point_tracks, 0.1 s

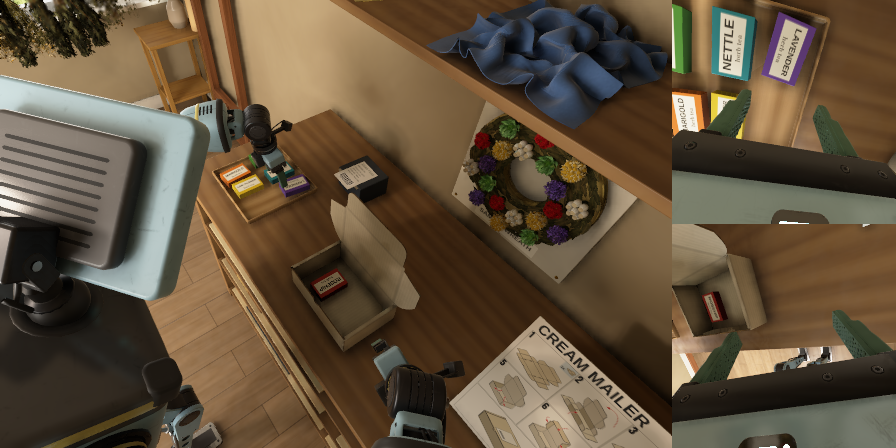R 111 286 766, -1 21 98, 51 84 -17, 110. L -178 -147 1192, 11 54 84, 57 66 -50, 75. Base. Camera 946, 3 -62 -78
0: (403.7, 383.6, 0.649)
1: (374.8, 341.7, 0.777)
2: (411.2, 402.9, 0.755)
10: (265.1, 145.9, 1.092)
11: (283.6, 183.6, 1.168)
12: (267.8, 164.6, 1.216)
base: (0.000, 0.000, 0.000)

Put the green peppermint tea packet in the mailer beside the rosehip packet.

0: (403.7, 383.6, 0.649)
1: (374.9, 341.8, 0.778)
2: (411.2, 403.0, 0.755)
10: (256.5, 131.4, 1.127)
11: (276.0, 168.1, 1.205)
12: (260.7, 150.3, 1.252)
